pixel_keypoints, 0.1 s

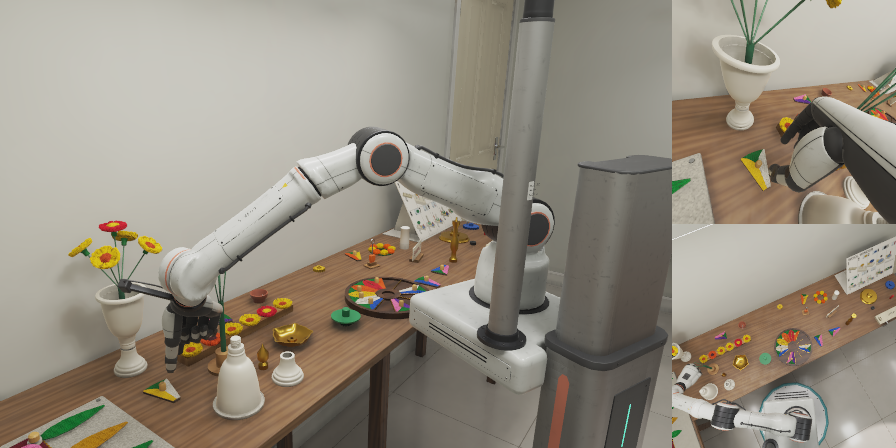R -354 290 1108, -23 94 27, -5 -28 96, 28, tips 21 32 176, 21 101 178, 9 62 105, -14 57 93, -30 56 85. Base. Camera 681, 1 -96 -29

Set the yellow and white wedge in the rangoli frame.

R343632497332712500338697495t500500500i500499500m499500500r500500500l500500500 B500500500
